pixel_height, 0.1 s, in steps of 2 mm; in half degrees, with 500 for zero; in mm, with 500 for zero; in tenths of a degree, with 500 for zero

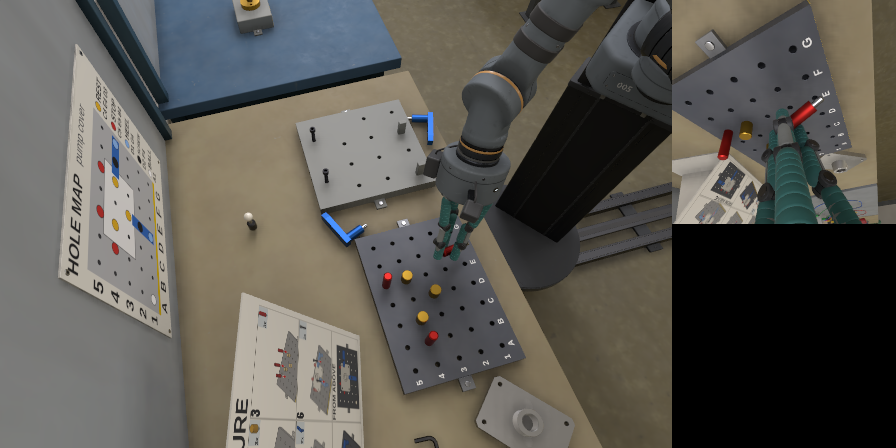R 174 672 303, -9 93 -36, 86 26 44, 19. Base. Camera 1606, -4 88 47, 100 4 0

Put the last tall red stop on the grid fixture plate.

R451252470485489510497 B500500500
